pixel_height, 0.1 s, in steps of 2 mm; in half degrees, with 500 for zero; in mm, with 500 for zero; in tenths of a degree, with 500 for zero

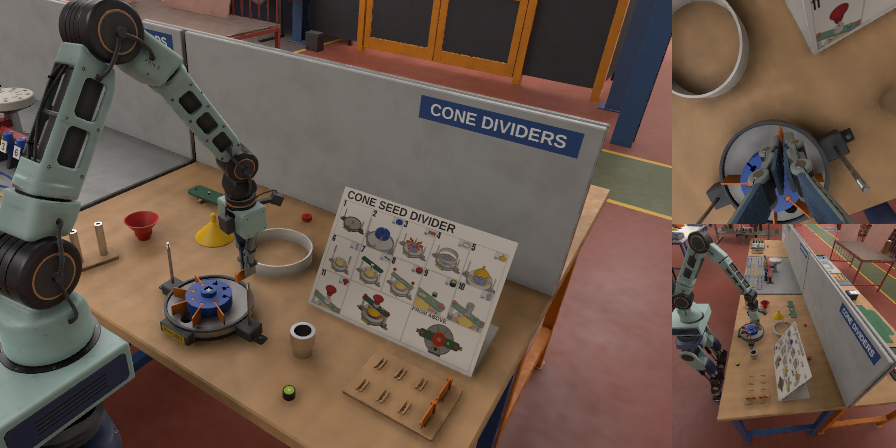R -166 737 1019, 3 99 12, 70 7 -72, 2. Base. Camera 1714, 3 52 86, 100 -5 0

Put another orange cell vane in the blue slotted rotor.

R238261490500482498498 B500500500
